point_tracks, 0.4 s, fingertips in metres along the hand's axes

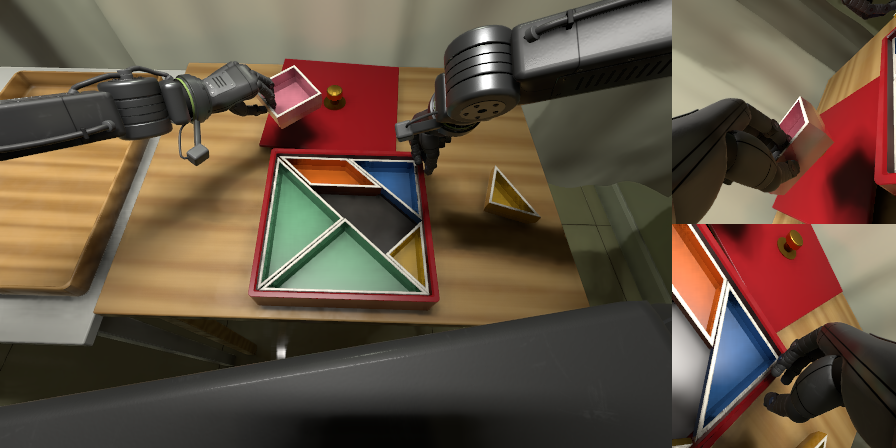R 145 -99 512, 16 65 74, -17 -72 67, 16, tips 13 25 104, 20 53 105, 5 54 105, -9 34 54, -18 33 50. L -122 -203 546, 31 -2 95, -74 63 26, 0, tips 13 -34 103, 19 -46 105, 5 -47 104, -9 -36 47, -18 -35 43. Base. Head -9 62. Camera 1390, 0 -47 -88
0: (428.3, 90.8, 0.424)
1: (428.3, 168.8, 0.500)
2: (420.3, 155.7, 0.524)
3 thumb: (0.013, 0.025, 0.104)
4 index: (0.020, 0.053, 0.105)
5 middle: (0.005, 0.054, 0.105)
6 ring: (-0.009, 0.034, 0.054)
7 little: (-0.018, 0.033, 0.050)
10: (218.9, 76.3, 0.432)
11: (260.6, 109.5, 0.549)
12: (268.6, 101.0, 0.544)
13 thumb: (0.013, -0.034, 0.103)
14 index: (0.019, -0.046, 0.105)
15 middle: (0.005, -0.047, 0.104)
16 ring: (-0.009, -0.036, 0.047)
17 little: (-0.018, -0.035, 0.043)
base: (0.000, 0.000, 0.000)
head: (-0.157, 1.080)

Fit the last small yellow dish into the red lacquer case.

0: (486.7, 94.2, 0.417)
1: (475.8, 162.4, 0.510)
2: (456.9, 151.6, 0.527)
5 middle: (0.005, 0.053, 0.105)
6 ring: (-0.009, 0.034, 0.055)
7 little: (-0.018, 0.033, 0.049)
10: (244.2, 91.1, 0.418)
11: (294.8, 132.1, 0.523)
12: (304.6, 127.5, 0.514)
13 thumb: (0.015, -0.045, 0.099)
14 index: (0.018, -0.039, 0.102)
15 middle: (0.005, -0.040, 0.101)
17 little: (-0.018, -0.034, 0.043)
head: (-0.160, 1.080)
